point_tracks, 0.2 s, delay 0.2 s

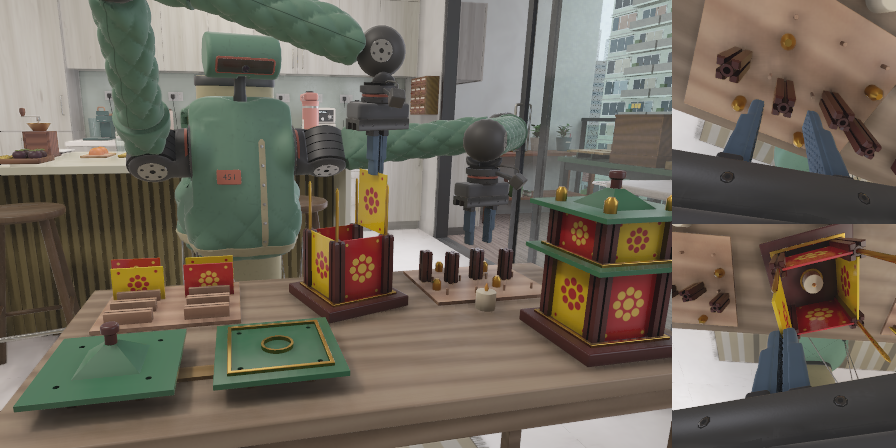R 76 -106 907, -2 96 28, -87 12 -48, 2. L 308 30 1035, 0 98 22, -91 9 -40, 39. Camera 1115, 1 -98 -22
0: (377.5, 102.2, 0.873)
1: (379.6, 166.9, 0.912)
2: (370.0, 167.7, 0.902)
10: (481.1, 181.7, 1.009)
11: (466.4, 238.1, 1.023)
12: (487.8, 235.5, 1.047)

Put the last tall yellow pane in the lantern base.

0: (375.8, 108.3, 0.881)
1: (378.2, 172.5, 0.917)
2: (369.5, 173.2, 0.907)
10: (481.0, 181.6, 1.009)
11: (466.3, 238.1, 1.023)
12: (487.7, 235.4, 1.047)
